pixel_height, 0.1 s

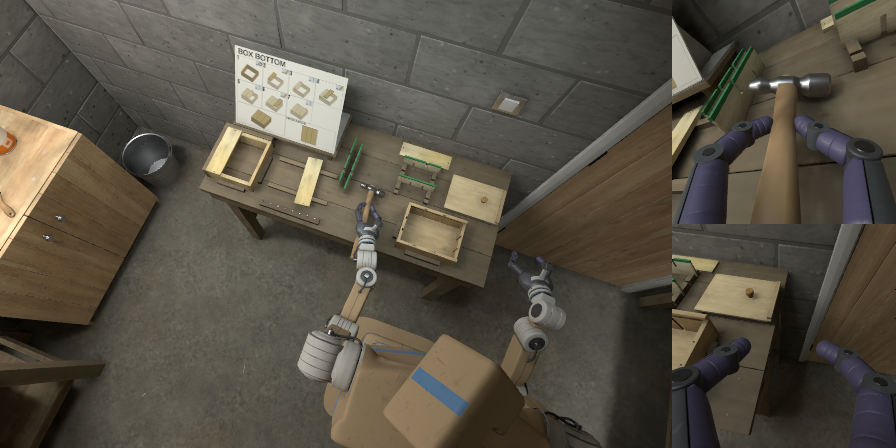R 592 1180 275, 17 57 80, 98 0 -21, 59, tips 0 -38 146, 0 38 147. L 108 1341 511, 7 31 95, 88 43 -20, 16, tips 0 16 145, 0 -16 146. Base. Camera 1385, -1 95 31, 100 1 0

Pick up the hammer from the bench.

R526257206500500500499t500500500i500500500 L366206038494500483485t500474486i500538477
